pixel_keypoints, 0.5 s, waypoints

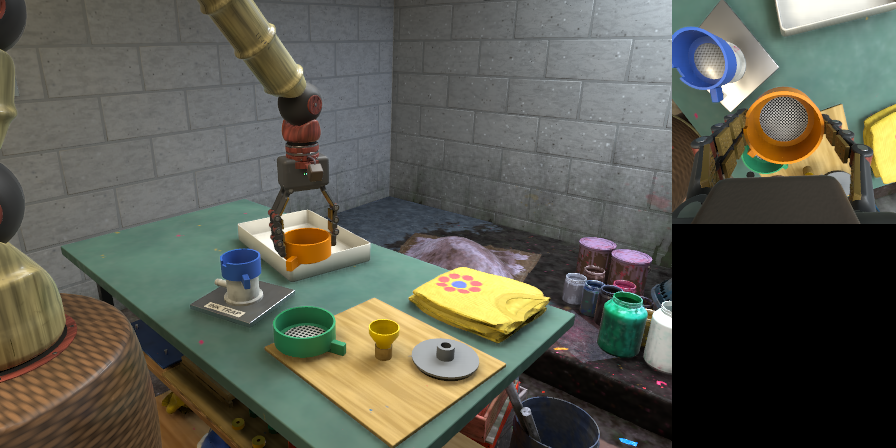R -60 38 1028, 2 94 34, 93 -15 35, 98. Camera 539, -1 -94 -34

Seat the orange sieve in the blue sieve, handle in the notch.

R412420518389507530443501506
